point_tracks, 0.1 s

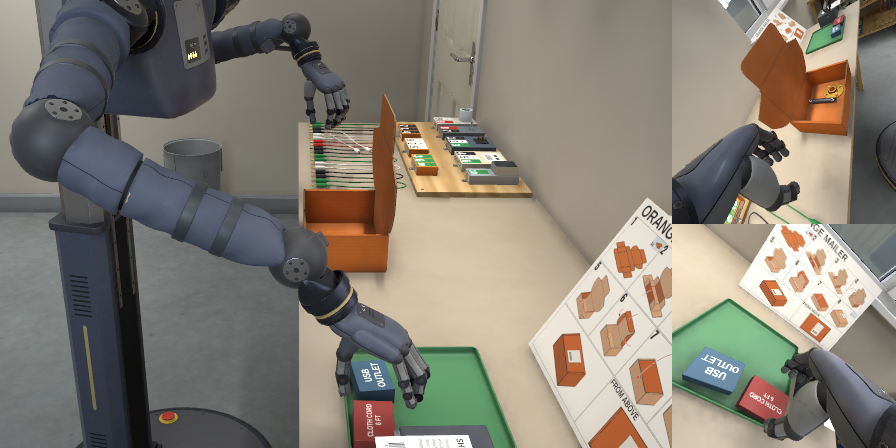R 54 216 984, -2 92 40, 100 3 -1, 69, tips 15 5 124, 21 88 126, 4 89 125, -13 89 122, -27 89 109. L -34 -239 1734, -2 92 40, -72 -29 63, 38, tips 15 -20 124, 21 -74 125, 4 -74 125, -13 -74 122, -27 -76 109. Base. Camera 1505, 3 -92 -40
0: (380.3, 307.5, 0.937)
1: (342.5, 385.8, 0.985)
2: (409.6, 387.8, 0.984)
3: (0.015, 0.005, 0.124)
4: (0.021, 0.088, 0.126)
5: (0.004, 0.089, 0.125)
6: (-0.013, 0.089, 0.122)
7: (-0.027, 0.089, 0.109)
10: (321.0, 68.5, 1.686)
11: (311.5, 117.5, 1.753)
12: (329.2, 122.7, 1.716)
13: (0.015, -0.020, 0.124)
14: (0.021, -0.074, 0.125)
15: (0.004, -0.074, 0.125)
16: (-0.013, -0.074, 0.122)
17: (-0.027, -0.076, 0.109)
base: (0.000, 0.000, 0.000)

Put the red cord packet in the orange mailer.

0: (379.7, 319.6, 0.940)
1: (342.2, 397.1, 0.988)
2: (408.8, 399.1, 0.988)
4: (0.021, 0.089, 0.126)
7: (-0.027, 0.091, 0.109)
10: (321.0, 68.5, 1.686)
11: (311.6, 117.5, 1.753)
12: (329.2, 122.7, 1.716)
13: (0.015, -0.021, 0.124)
16: (-0.013, -0.074, 0.121)
17: (-0.027, -0.077, 0.109)
